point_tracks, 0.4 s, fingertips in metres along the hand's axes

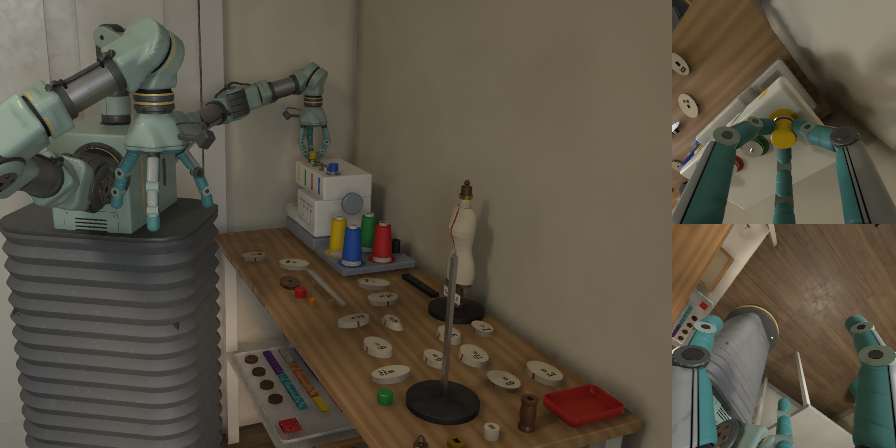R -276 -27 1077, -2 96 29, -79 16 -59, 142, tips 0 -82 147, 71 41 147, -71 41 147. L -76 -227 2204, -3 96 29, -22 -29 93, 23, tips 0 19 146, 17 -10 146, -18 -10 146. Base. Camera 696, 3 -96 -29
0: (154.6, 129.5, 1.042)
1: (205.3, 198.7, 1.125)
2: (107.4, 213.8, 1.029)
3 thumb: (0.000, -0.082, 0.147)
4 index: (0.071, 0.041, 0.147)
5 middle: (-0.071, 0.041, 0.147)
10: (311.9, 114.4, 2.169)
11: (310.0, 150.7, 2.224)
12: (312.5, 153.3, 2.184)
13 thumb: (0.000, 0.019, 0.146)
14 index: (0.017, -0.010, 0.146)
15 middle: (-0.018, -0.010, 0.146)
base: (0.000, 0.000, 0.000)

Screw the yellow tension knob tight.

0: (154.8, 129.5, 1.042)
1: (205.6, 198.6, 1.125)
2: (107.7, 213.8, 1.030)
10: (312.3, 113.5, 2.168)
11: (309.4, 149.7, 2.224)
12: (313.8, 152.6, 2.181)
13 thumb: (0.000, 0.022, 0.146)
14 index: (0.019, -0.011, 0.147)
15 middle: (-0.021, -0.012, 0.146)
